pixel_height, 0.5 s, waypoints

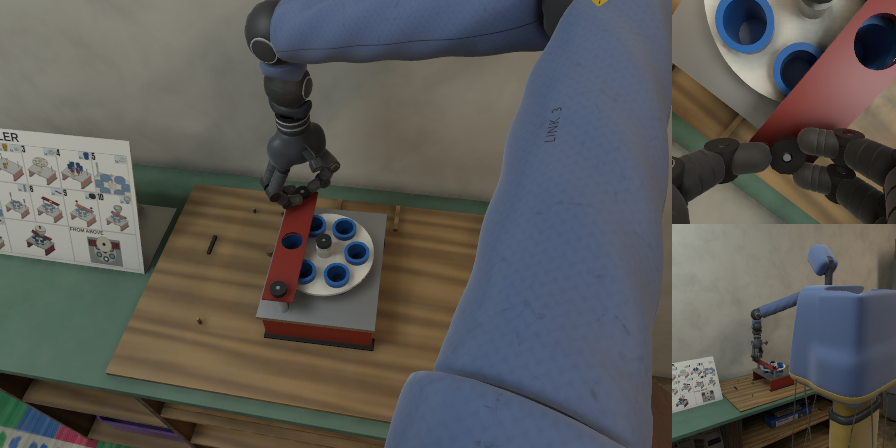R -97 734 645, 0 100 -2, -89 -1 -46, 18, tips 0 -21 158, 15 20 160, -15 18 160. Camera 907, -3 79 61, 100 4 0

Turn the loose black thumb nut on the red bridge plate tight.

R302194171500611499485t500504499i500495498m500496499
